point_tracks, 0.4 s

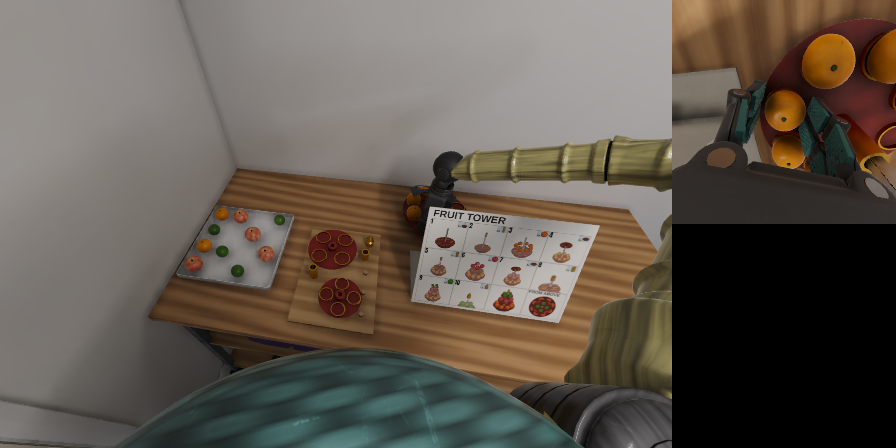R 316 -8 966, 0 65 76, 52 -65 55, 55. Base. Head -13 50. Camera 814, 0 -65 -76
0: (437.5, 195.0, 0.875)
1: (424.0, 227.8, 0.945)
2: (431.5, 213.7, 0.987)
base: (0.000, 0.000, 0.000)
head: (-0.220, 0.867)

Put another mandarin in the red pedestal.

0: (438.5, 190.2, 0.860)
1: (424.8, 223.8, 0.931)
2: (432.3, 209.7, 0.972)
